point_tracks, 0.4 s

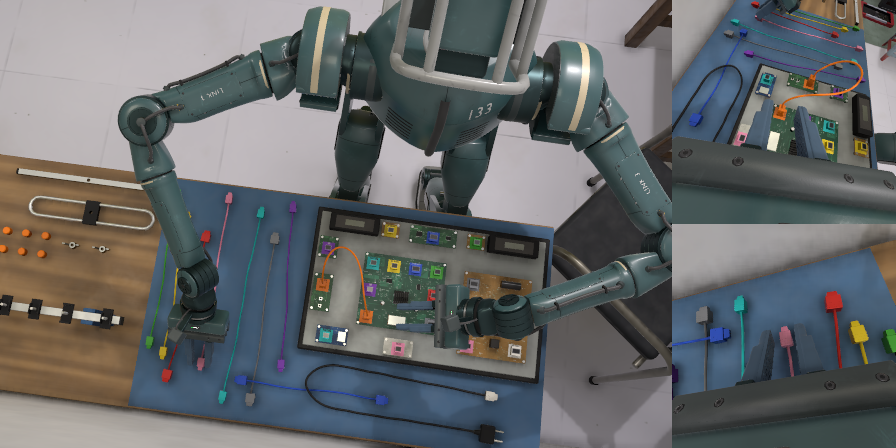R -276 274 1362, -9 84 54, -99 -13 3, 25. L 128 173 1252, -82 8 56, 6 -97 22, 26. Base. Camera 1420, 1 -21 -98
0: (197.7, 313.0, 1.297)
1: (209.5, 359.7, 1.361)
2: (187.8, 356.6, 1.362)
10: (463.4, 316.0, 1.185)
11: (403.9, 303.7, 1.258)
12: (402.9, 328.3, 1.247)
base: (0.000, 0.000, 0.000)

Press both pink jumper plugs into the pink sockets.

0: (199.2, 313.4, 1.308)
1: (210.8, 359.7, 1.373)
2: (189.2, 356.7, 1.374)
